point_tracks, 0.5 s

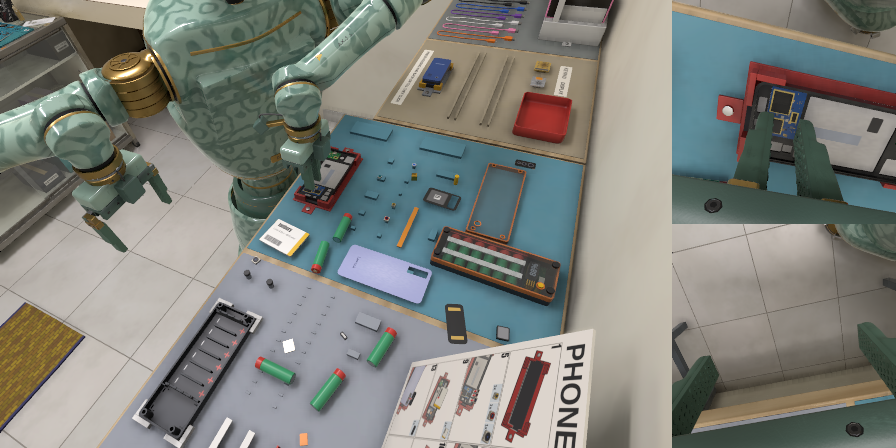R -353 -7 706, 9 62 78, 42 -73 54, 110. L -49 -94 816, 8 63 77, 44 -72 54, 18. Base. Camera 610, -9 -63 -77
0: (105.7, 171.8, 0.613)
1: (116.2, 246.6, 0.672)
2: (165.2, 194.8, 0.741)
10: (303.4, 132.7, 0.724)
11: (316.0, 172.9, 0.827)
12: (307.5, 184.7, 0.806)
base: (0.000, 0.000, 0.000)

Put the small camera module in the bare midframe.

0: (105.8, 171.4, 0.613)
1: (116.2, 246.2, 0.671)
2: (165.3, 194.5, 0.741)
10: (368.7, 137.7, 0.672)
11: (364.6, 176.5, 0.780)
12: (356.6, 189.1, 0.760)
